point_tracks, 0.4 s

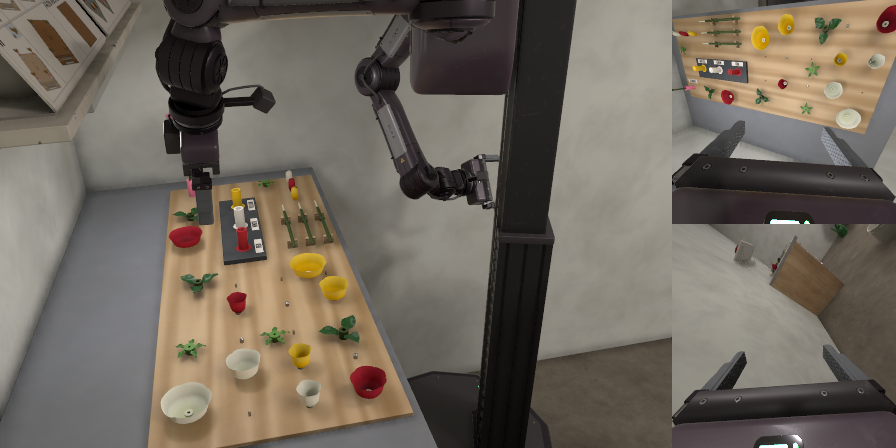R 448 -114 1625, 90 -6 42, 15 97 -17, 110. L -191 -54 894, -9 68 73, 18 73 -66, 110. Base. Camera 1552, -4 -89 -46
0: (467.9, 181.4, 1.574)
1: (500.2, 156.3, 1.636)
2: (509.7, 203.8, 1.614)
10: (197.1, 119.5, 0.806)
11: (205.0, 218.3, 0.851)
12: (201.6, 156.0, 0.937)
base: (0.000, 0.000, 0.000)

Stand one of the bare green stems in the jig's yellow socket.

0: (467.8, 181.4, 1.574)
1: (500.1, 156.3, 1.636)
2: (509.6, 203.8, 1.614)
10: (208.2, 159.7, 0.939)
11: (219.3, 235.5, 1.010)
12: (224.3, 170.5, 1.075)
